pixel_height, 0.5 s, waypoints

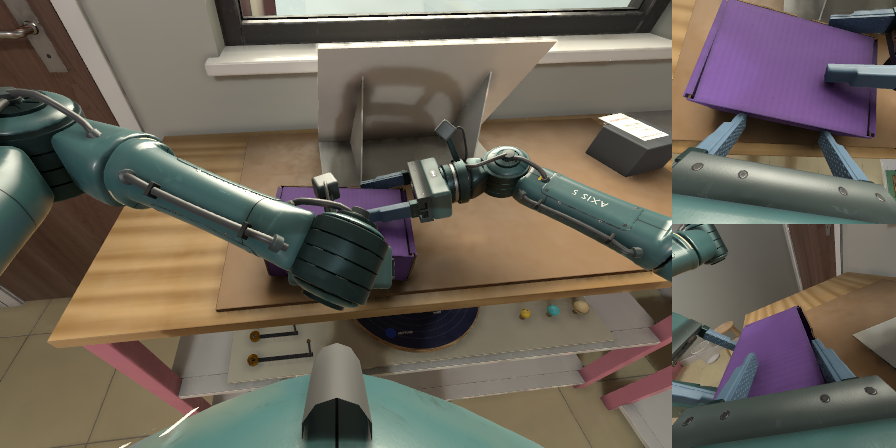R 55 331 377, -96 28 1, 4 11 99, 75. L 7 360 261, 2 83 56, 100 1 -4, 100. Base. Head 0 46. Camera 426, 0 72 70, 100 0 0

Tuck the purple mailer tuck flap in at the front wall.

R367203090517501490499 L340266066501500500500 B500500500 E501499
